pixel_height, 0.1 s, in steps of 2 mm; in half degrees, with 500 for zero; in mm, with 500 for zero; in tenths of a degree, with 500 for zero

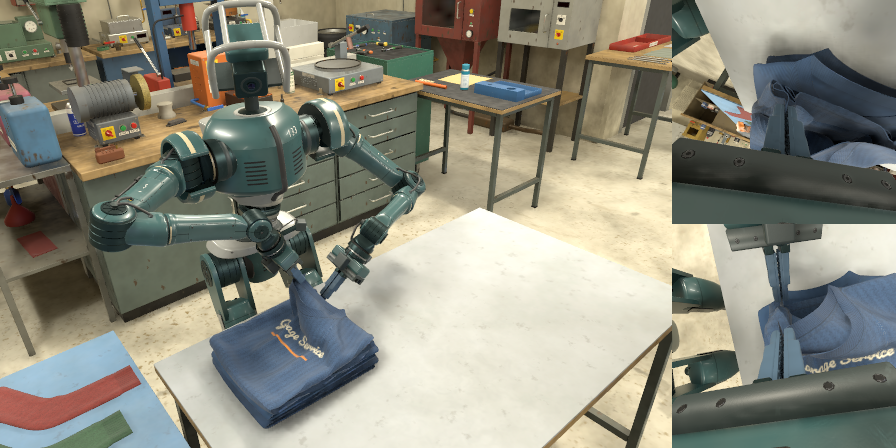R -125 751 1111, 38 88 28, 61 -1 -80, 3. L -60 836 1158, -64 70 -32, 60 20 -77, 2. Base. Camera 1724, -2 48 88, 100 4 0

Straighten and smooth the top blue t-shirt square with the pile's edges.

R298276486500500500498 L328294442505500504499
